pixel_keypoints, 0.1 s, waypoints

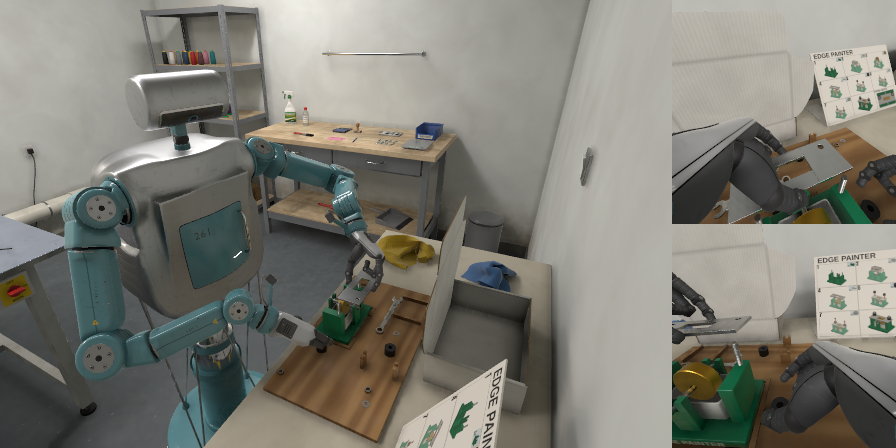R -39 278 925, 49 39 78, 74 29 -61, 29, tips 15 16 124, 15 77 126, 7 43 74. L 68 155 968, -25 96 -9, -89 -20 42, 36, tips 15 -11 124, 15 -80 125, 6 -45 63. Base. Camera 721, -2 -89 -45

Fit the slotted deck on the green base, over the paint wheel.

R456652499478659497490670502t500500500i499499500m500500500 L531520503513583501527589507t502478497i502521496m500500500 B501500500
